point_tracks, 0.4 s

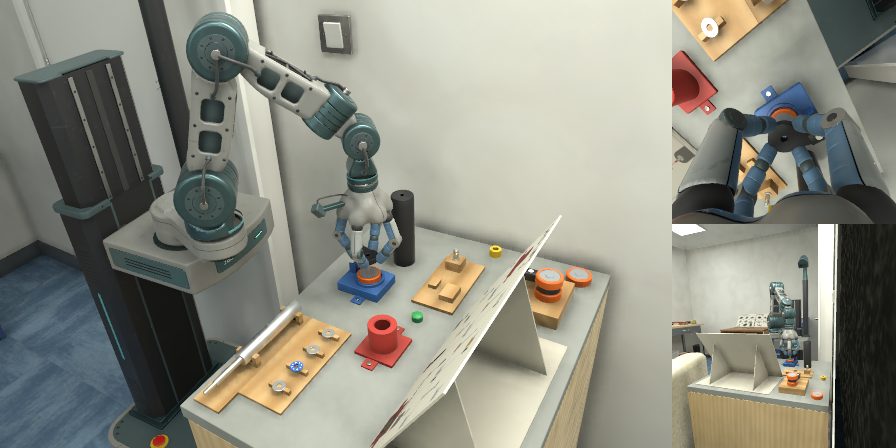R 66 63 1161, 9 85 51, 37 -51 78, 36, tips 0 -26 156, 28 0 157, 0 28 157, -26 0 156. Base. Camera 744, -9 -85 -52
0: (363.3, 202.7, 1.099)
1: (362.5, 260.9, 1.139)
2: (371.3, 246.1, 1.183)
3: (0.000, -0.026, 0.156)
4: (0.028, 0.000, 0.157)
5: (0.000, 0.028, 0.157)
6: (-0.026, 0.000, 0.156)
base: (0.000, 0.000, 0.000)

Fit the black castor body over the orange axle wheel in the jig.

0: (363.5, 204.8, 1.100)
1: (364.1, 260.7, 1.147)
2: (370.2, 249.5, 1.179)
3: (0.000, 0.002, 0.140)
4: (-0.017, 0.000, 0.125)
5: (0.002, -0.016, 0.127)
6: (0.014, 0.000, 0.129)
